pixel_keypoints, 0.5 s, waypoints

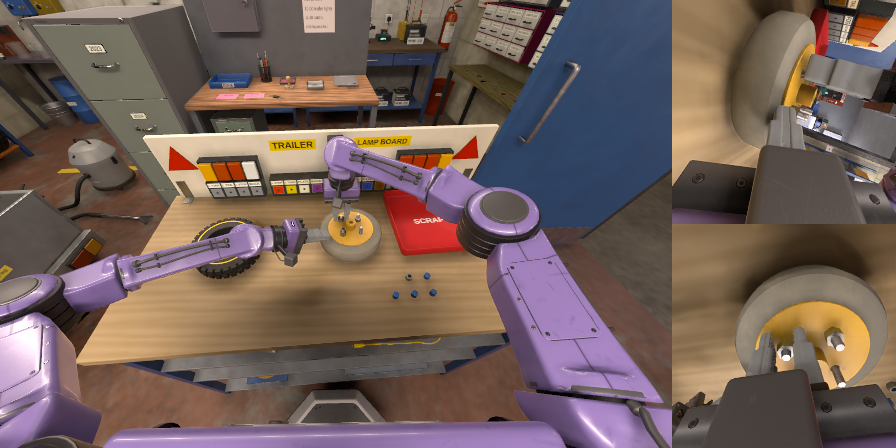R 15 -26 685, 0 67 75, 100 -4 4, 22. L -33 31 647, 85 -4 53, 33 -73 -59, 0. Base. Head -1 48. Camera 568, 0 -67 -74

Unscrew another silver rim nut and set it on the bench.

R507439501503484506509487494 L448520507489513508487520507 B500500500
